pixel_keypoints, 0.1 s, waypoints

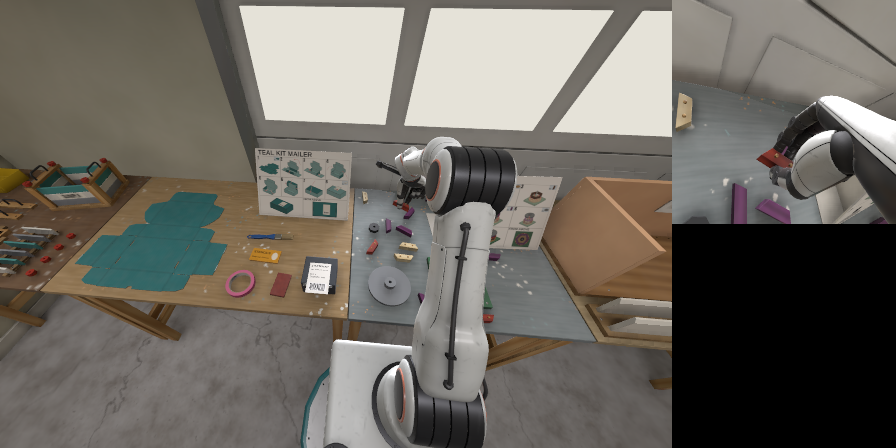R 290 -91 999, -6 71 70, 61 -53 59, 17, tips 22 48 176, 33 87 177, 8 87 177, -14 59 80, -31 59 73. Base. Camera 799, 0 -65 -76

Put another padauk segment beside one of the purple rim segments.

R585450430576489429577485426t501511496i499495498m500495498r500501500l500501499 B500500501
